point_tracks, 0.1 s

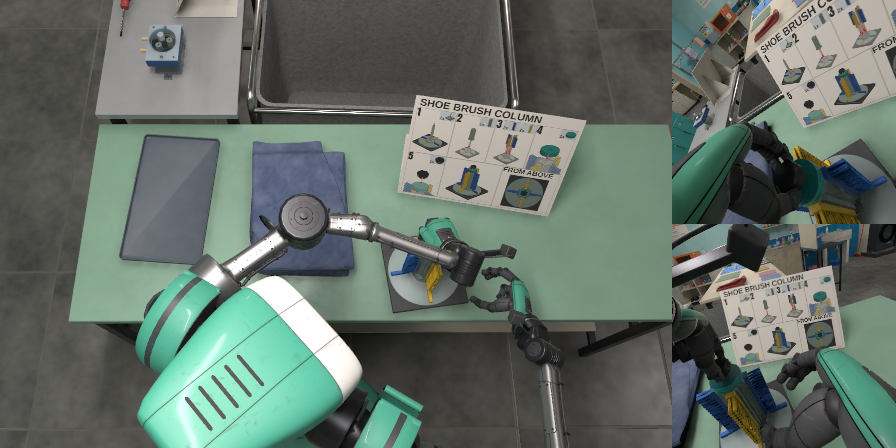R 328 142 1340, -64 -11 76, 52 -80 32, 51, tips 15 14 125, 24 80 125, 6 80 125, -10 40 66, -22 39 60. L 233 48 1374, -7 34 94, 21 92 -32, 28, tips 15 -28 124, 24 -72 126, 6 -70 125, -10 -44 56, -22 -42 51. Base. Camera 1531, 1 -36 -93
0: (528.6, 297.5, 1.249)
1: (474.3, 299.6, 1.329)
2: (488.0, 273.4, 1.351)
3: (0.015, 0.014, 0.125)
4: (0.024, 0.080, 0.125)
5: (0.006, 0.080, 0.125)
6: (-0.010, 0.040, 0.066)
7: (-0.022, 0.039, 0.060)
10: (449.4, 226.6, 1.262)
11: (439.0, 253.7, 1.367)
12: (433.5, 234.2, 1.382)
13: (0.015, -0.028, 0.124)
14: (0.024, -0.072, 0.126)
15: (0.006, -0.070, 0.125)
16: (-0.010, -0.044, 0.056)
17: (-0.022, -0.042, 0.051)
base: (0.000, 0.000, 0.000)

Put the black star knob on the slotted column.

0: (528.7, 297.4, 1.249)
1: (474.3, 299.5, 1.329)
2: (488.1, 273.2, 1.351)
6: (-0.010, 0.040, 0.065)
10: (448.5, 227.6, 1.263)
11: (436.1, 251.1, 1.371)
12: (435.5, 237.2, 1.382)
13: (0.019, -0.059, 0.112)
14: (0.022, -0.052, 0.120)
15: (0.006, -0.057, 0.120)
16: (-0.010, -0.044, 0.055)
